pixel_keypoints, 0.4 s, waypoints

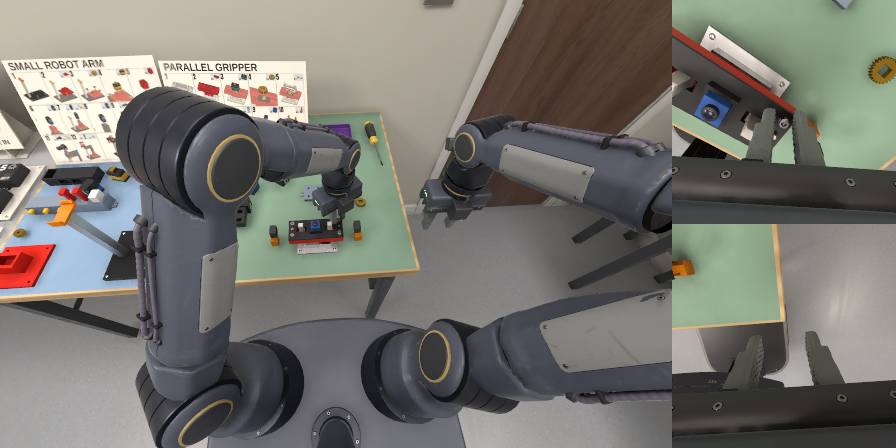R 222 -4 588, 0 53 85, 100 -6 4, 40. L 4 -19 707, 0 53 85, 83 -48 30, 16. Base. Head -4 58. Camera 670, 0 -53 -85

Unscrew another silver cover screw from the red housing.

R621443500 L503443501509490489496483513 B500500500
